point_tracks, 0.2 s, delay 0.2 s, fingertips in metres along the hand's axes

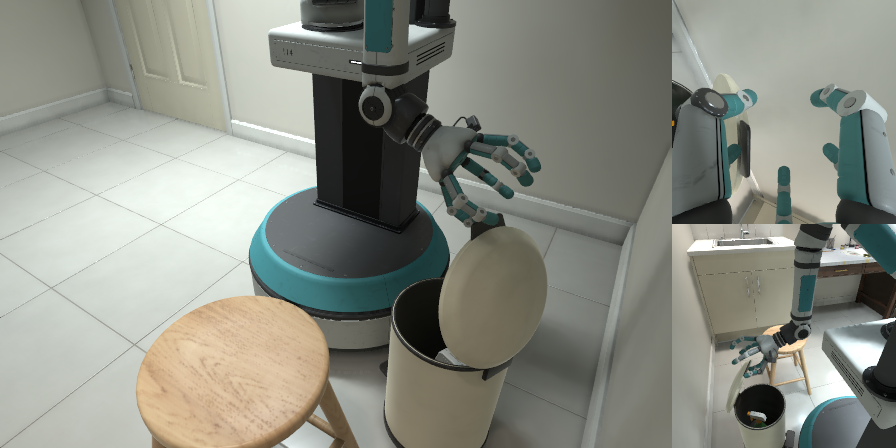R 269 -46 699, 75 64 -19, -36 14 -92, 106, tips 0 -61 146, 58 -19 147, 36 49 146, -35 49 146, -62 -21 145. Camera 1002, -2 -83 -56
0: (444.7, 148.4, 0.722)
1: (505.2, 191.1, 0.757)
2: (505.0, 197.8, 0.641)
3 thumb: (0.000, -0.061, 0.146)
4 index: (0.058, -0.019, 0.147)
5 middle: (0.036, 0.049, 0.146)
6 ring: (-0.035, 0.049, 0.146)
7 little: (-0.062, -0.021, 0.145)

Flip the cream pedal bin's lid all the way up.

0: (478.4, 162.2, 0.662)
1: (551.7, 204.7, 0.682)
2: (547.5, 214.7, 0.569)
3 thumb: (0.000, -0.063, 0.146)
4 index: (0.060, -0.019, 0.147)
5 middle: (0.037, 0.051, 0.146)
6 ring: (-0.037, 0.051, 0.146)
7 little: (-0.065, -0.020, 0.146)
